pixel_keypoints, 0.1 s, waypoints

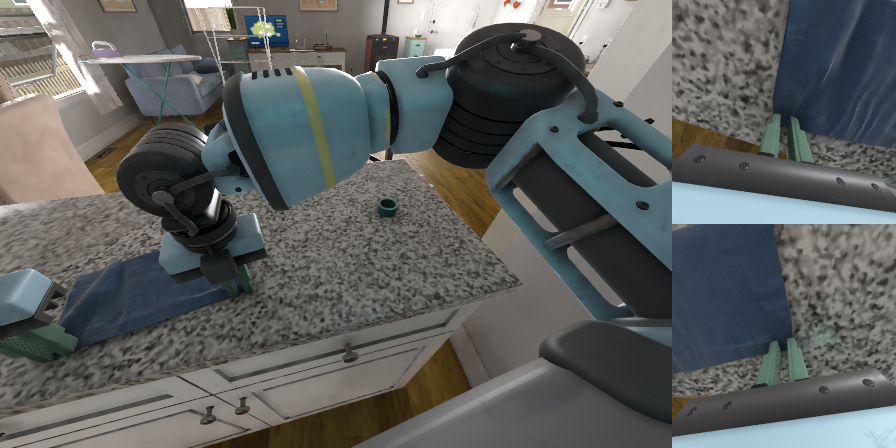R -155 99 359, -1 72 69, 92 -26 29, 11. L -370 162 293, -1 72 69, 92 -26 28, 12. Camera 1253, 0 -73 -69

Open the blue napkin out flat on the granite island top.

R371518498393598503406591494 L131617518236676507217686519
